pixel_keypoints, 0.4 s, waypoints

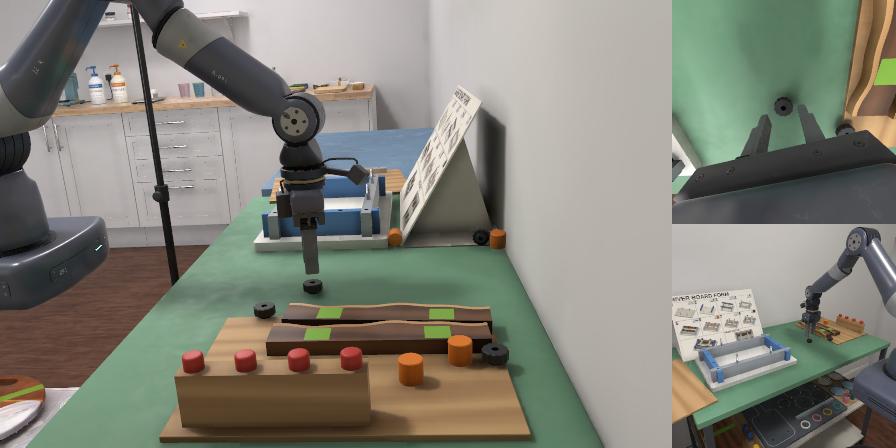R -40 58 962, 6 96 29, 11 28 -95, 41. Base. Camera 379, -7 -96 -28

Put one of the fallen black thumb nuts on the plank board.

R470479512477577512474598512 B500500500
